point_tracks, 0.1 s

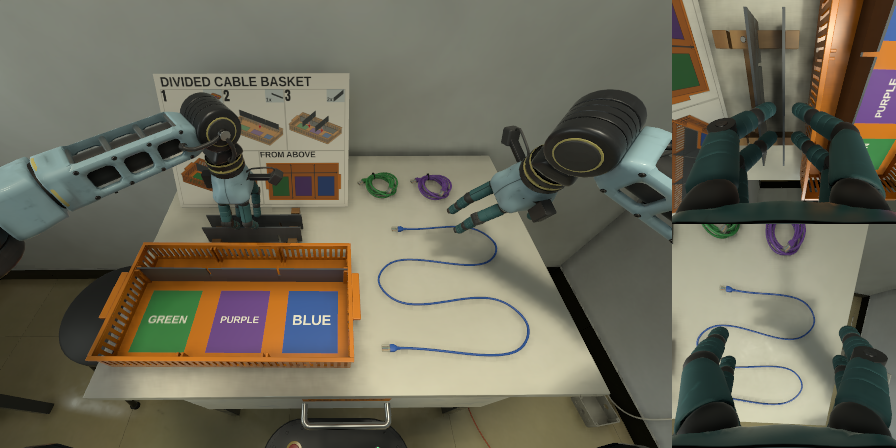R 277 -22 518, 4 33 94, 98 -18 3, 112, tips 19 -66 131, 19 66 131, -19 66 131, -19 -66 131. L -185 -13 608, 0 62 78, 0 78 -62, 16, tips 19 16 131, 19 -16 132, -19 -16 131, -19 16 131. Base. Head 0 52. Camera 1321, 0 -62 -79
0: (533.6, 178.5, 0.404)
1: (456.2, 217.3, 0.516)
2: (528.7, 203.7, 0.519)
3: (0.019, -0.066, 0.131)
4: (0.019, 0.066, 0.131)
5: (-0.019, 0.066, 0.131)
6: (-0.019, -0.066, 0.131)
10: (229.1, 173.0, 0.514)
11: (243.7, 223.6, 0.596)
12: (247.0, 210.3, 0.619)
13: (0.019, 0.016, 0.131)
14: (0.019, -0.016, 0.132)
15: (-0.019, -0.016, 0.131)
16: (-0.019, 0.016, 0.131)
base: (0.000, 0.000, 0.000)
head: (-0.001, 0.902)

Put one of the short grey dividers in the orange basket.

0: (533.5, 178.6, 0.404)
1: (456.2, 217.3, 0.516)
2: (528.7, 203.7, 0.519)
10: (229.7, 174.4, 0.516)
11: (244.2, 224.6, 0.599)
12: (247.4, 211.2, 0.621)
head: (-0.002, 0.903)
